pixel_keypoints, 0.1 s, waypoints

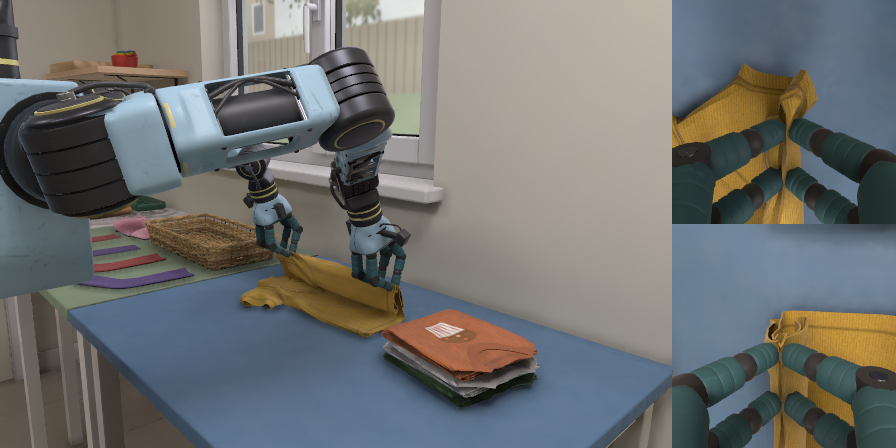R 89 107 1005, 26 87 43, -70 47 -53, 0, tips 18 -11 129, 19 6 128, -19 7 128, -19 -10 129. L -118 58 1229, 26 87 43, 70 -47 53, 0, tips 19 10 129, 19 -6 127, -19 -7 128, -19 8 129. Base. Camera 392, 1 -98 -21

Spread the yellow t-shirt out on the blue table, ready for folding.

R516518479538594484533601488t500517492i500477486m500477485r500525485 L418480484442542489436551489t500483492i500523486m500525485r500476485 B500500500
